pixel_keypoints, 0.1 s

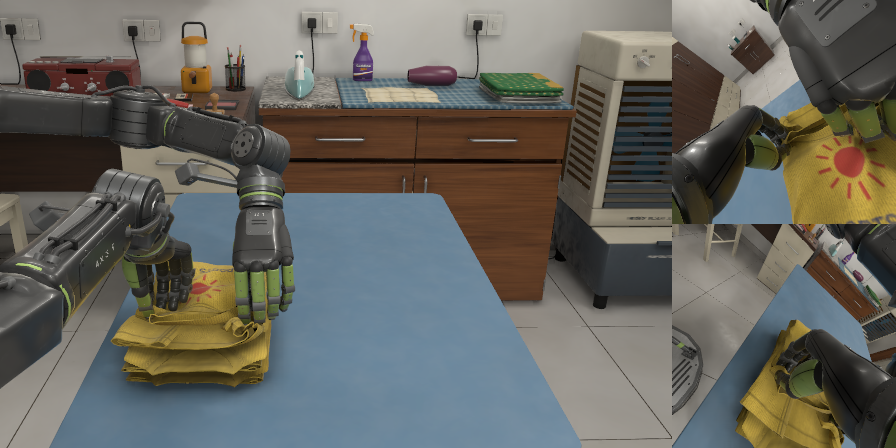R -251 115 920, -3 92 39, -3 -39 92, 2, tips 16 42 121, 21 59 124, 4 59 124, -13 59 122, -28 60 110. L -114 117 915, -1 95 32, -8 -32 94, 0, tips 16 -48 121, 22 -60 126, 4 -58 125, -12 -53 122, -28 -55 109. Base. Camera 517, 2 -93 -37

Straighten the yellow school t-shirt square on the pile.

R308504503314631505317621500t502523489i500485495m501494498r500497500l500499500 L412503501t503479489i498519492m501508496r500500500l500500500 B500500500
